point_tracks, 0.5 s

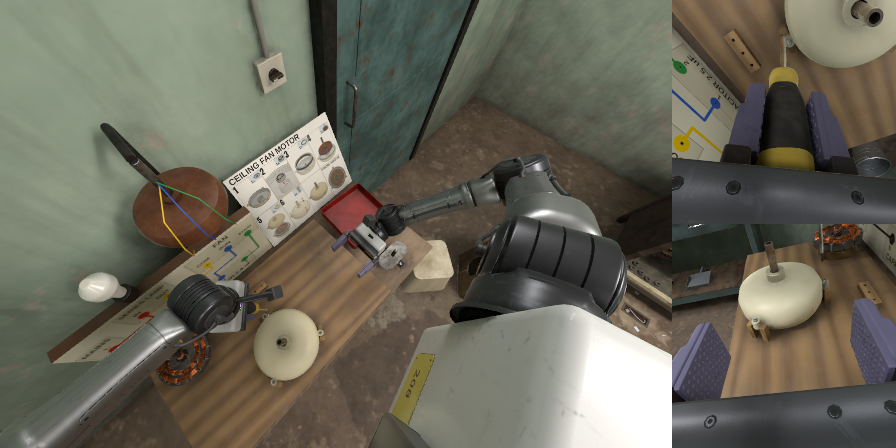R 35 100 701, -73 65 -22, -68 -66 32, 94. L -208 193 573, 9 36 93, 4 93 -36, 29. Base. Camera 1675, 0 -44 -90
0: (377.1, 230.8, 0.727)
1: (361.8, 273.2, 0.683)
2: (333.8, 244.6, 0.719)
10: (217.2, 304.0, 0.461)
11: (243.9, 318.2, 0.564)
12: (245.8, 295.8, 0.582)
base: (0.000, 0.000, 0.000)

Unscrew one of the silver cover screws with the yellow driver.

0: (377.0, 230.8, 0.726)
1: (361.8, 273.3, 0.682)
2: (333.7, 244.7, 0.719)
10: (227.9, 300.5, 0.506)
11: (243.1, 310.8, 0.611)
12: (250.3, 305.6, 0.617)
